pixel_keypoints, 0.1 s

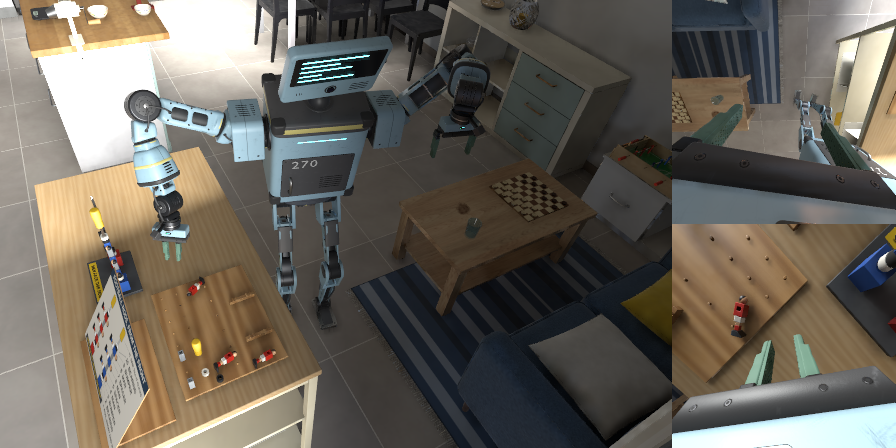R -563 112 1657, -9 87 49, -100 -10 -2, 29. L 364 -230 1523, -8 70 71, -97 12 -23, 110. Base. Camera 1403, 8 -70 -71

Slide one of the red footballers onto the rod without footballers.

R342506502347556492333551494 L622343500 B500500500
